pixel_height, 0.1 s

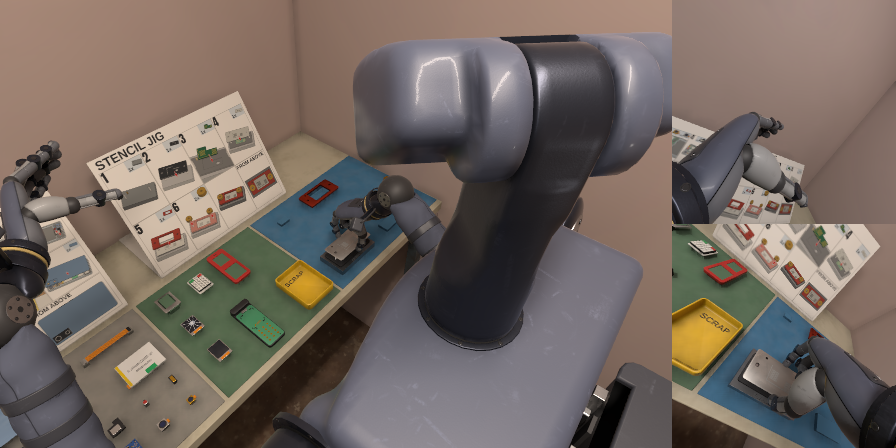R 29 776 734, -1 100 0, -76 0 64, 31, tips 15 15 125, 14 79 126, 6 45 63, -10 43 56, -22 41 51. L -354 383 492, 49 9 87, 82 29 -49, 96, tips 15 12 123, 21 -106 124, 4 -106 125, -13 -107 122, -28 -104 102. Base. Camera 824, 0 70 71, 100 0 0

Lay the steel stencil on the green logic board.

R347240046500500500485t500515498i502485498m500500500r500499500l501499501 B500500500
